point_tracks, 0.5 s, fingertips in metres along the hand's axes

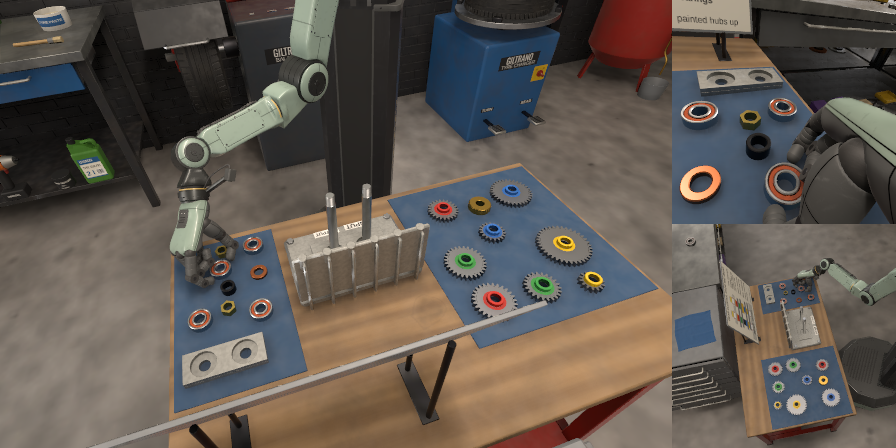R -255 104 851, 42 75 51, -43 66 -62, 33, tips 21 20 134, 21 92 135, 8 52 90, -14 48 80. Base. Camera 666, -6 -71 -70
0: (187.8, 229.8, 0.790)
1: (228.1, 260.8, 0.868)
2: (213.5, 278.3, 0.835)
3 thumb: (0.021, 0.020, 0.134)
4 index: (0.021, 0.092, 0.135)
5 middle: (0.008, 0.052, 0.090)
6 ring: (-0.014, 0.048, 0.080)
base: (0.000, 0.000, 0.000)

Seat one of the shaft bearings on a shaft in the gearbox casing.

0: (187.9, 229.8, 0.790)
1: (227.0, 262.2, 0.865)
2: (214.8, 276.8, 0.838)
3 thumb: (0.022, 0.025, 0.129)
4 index: (0.022, 0.084, 0.130)
